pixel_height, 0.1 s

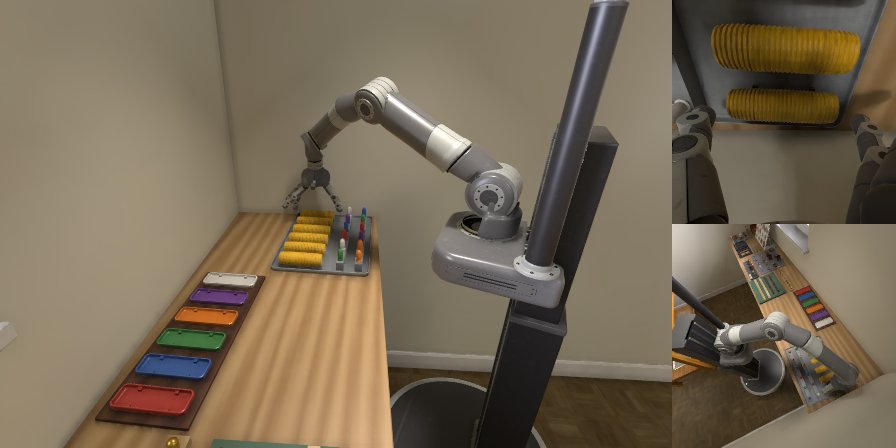R -74 589 1398, 2 99 14, -99 0 11, 152, tips 0 -91 176, 30 125 157, 0 89 178, -30 125 157. Base. Camera 660, 0 43 90, 100 -1 0

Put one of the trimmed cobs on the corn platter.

R316209052500500500500t500502500i500500500m500498500r500500500 B500500500
